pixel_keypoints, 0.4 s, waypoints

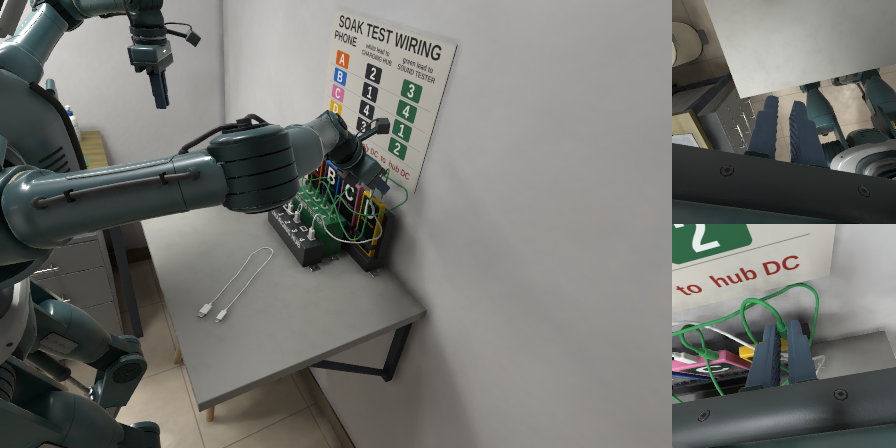R 100 -84 834, 56 39 73, 51 53 -67, 9. L -391 -275 852, -7 83 56, 9 56 -82, 13. Base. Camera 606, 14 -82 -55

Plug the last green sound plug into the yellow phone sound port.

R515402502541440499546447506 B500500500
